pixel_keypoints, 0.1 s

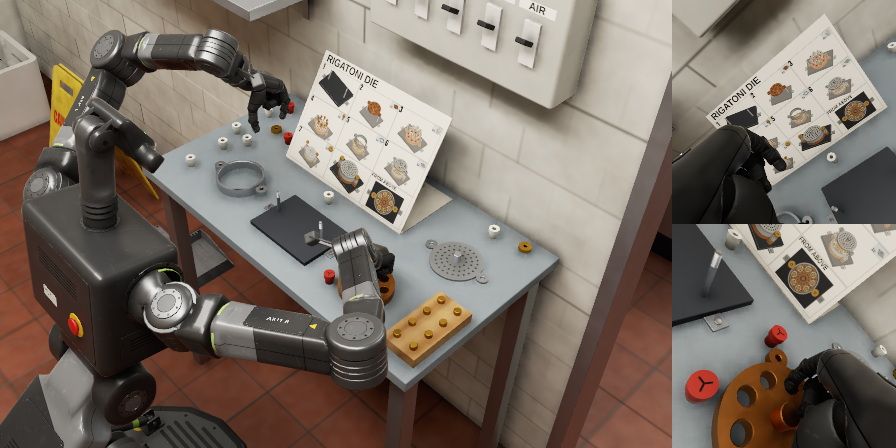R 66 127 1687, 0 74 67, 43 -61 67, 46, tips 13 5 125, 16 88 126, 6 44 74, -10 40 66, -22 39 60. L -143 -223 1646, 0 74 67, -73 45 -51, 37, tips 15 -11 125, 15 -83 126, 6 -44 75, -10 -40 66, -21 -39 60. Base. Camera 1245, 0 -74 -67

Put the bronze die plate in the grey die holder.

R530520496521596494536563498t497495499i501504500m500500500r500500500l500500500 L430271500422352499444335501t500500500i500499500m500500500r500500500l499500500 B500500500
